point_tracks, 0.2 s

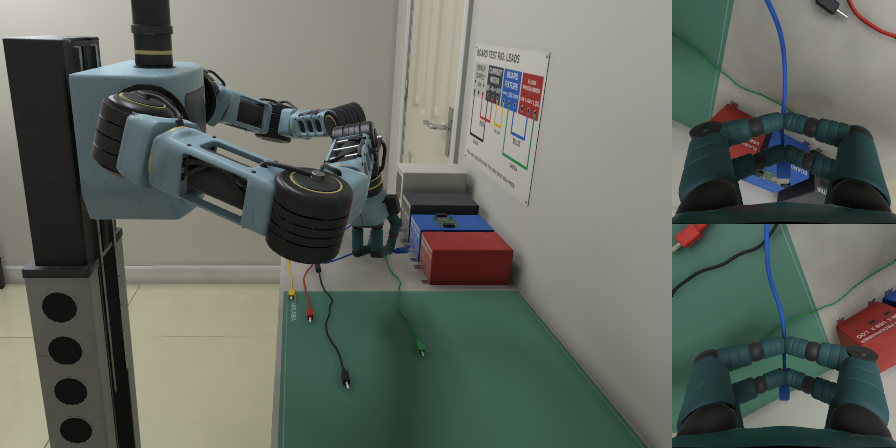R 83 57 1059, 23 86 46, 41 -51 76, 0, tips 19 -5 109, 19 6 109, -19 6 109, -19 -5 109. L 70 -7 1263, 24 93 29, -55 -12 83, 0, tips 19 5 109, 19 -6 109, -19 -6 108, -19 6 108. Base. Camera 509, 3 -95 -33
0: (367.3, 196.6, 1.003)
1: (378.7, 257.6, 1.051)
2: (382.5, 251.5, 1.066)
3: (0.019, -0.005, 0.109)
4: (0.019, 0.006, 0.109)
5: (-0.019, 0.006, 0.109)
6: (-0.019, -0.005, 0.109)
10: (354.9, 166.9, 1.228)
11: (364.7, 219.3, 1.271)
12: (370.2, 220.3, 1.255)
13: (0.019, 0.005, 0.109)
14: (0.019, -0.006, 0.109)
15: (-0.019, -0.006, 0.108)
16: (-0.019, 0.006, 0.108)
base: (0.000, 0.000, 0.000)

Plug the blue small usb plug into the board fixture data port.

0: (373.7, 195.1, 1.006)
1: (384.8, 256.5, 1.052)
2: (386.4, 250.6, 1.069)
3: (0.019, 0.004, 0.101)
4: (0.019, -0.009, 0.095)
5: (-0.019, -0.009, 0.095)
6: (-0.019, 0.009, 0.095)
10: (361.9, 170.1, 1.210)
11: (370.2, 223.4, 1.253)
12: (374.5, 225.1, 1.235)
13: (0.019, -0.009, 0.096)
14: (0.019, 0.013, 0.090)
15: (-0.019, 0.011, 0.091)
16: (-0.019, -0.011, 0.091)
